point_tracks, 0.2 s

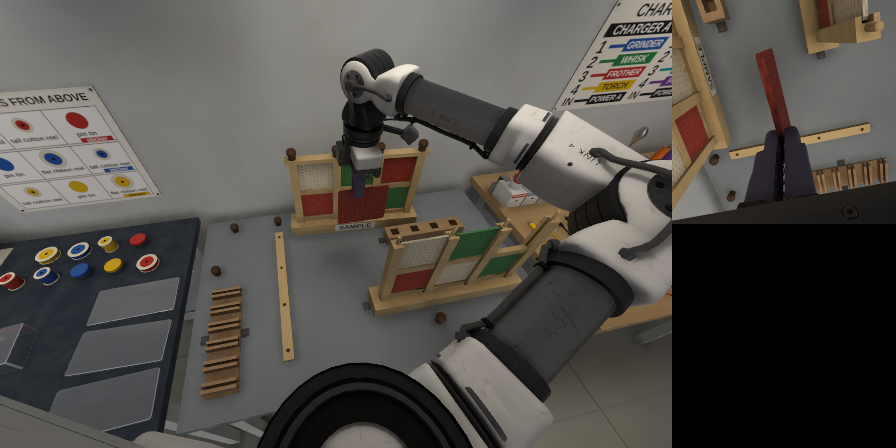R 45 -72 577, -1 67 74, 19 73 -65, 4. Base. Head 14 48. Camera 1454, 0 -67 -74
0: (361.1, 138.2, 0.488)
1: (355.1, 185.5, 0.585)
2: (357.9, 192.8, 0.570)
base: (0.000, 0.000, 0.000)
head: (0.243, 0.837)

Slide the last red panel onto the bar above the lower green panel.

0: (392.9, 126.6, 0.476)
1: (381.9, 177.5, 0.572)
2: (384.9, 183.6, 0.559)
